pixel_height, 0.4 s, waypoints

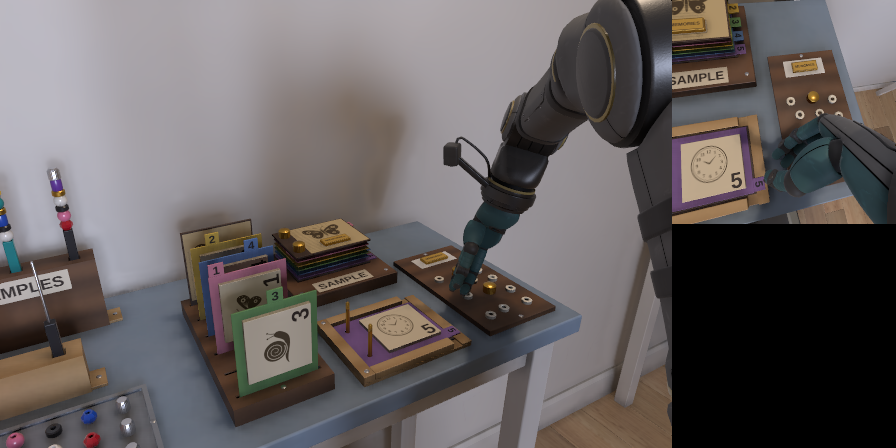R 154 341 580, -46 72 -52, 20 65 73, 14, tips 13 26 104, 18 53 106, 3 53 105. Base. Camera 399, -1 40 92, 100 2 0

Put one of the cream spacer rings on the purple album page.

R463278064514476500499t500500500i500500500m500501500
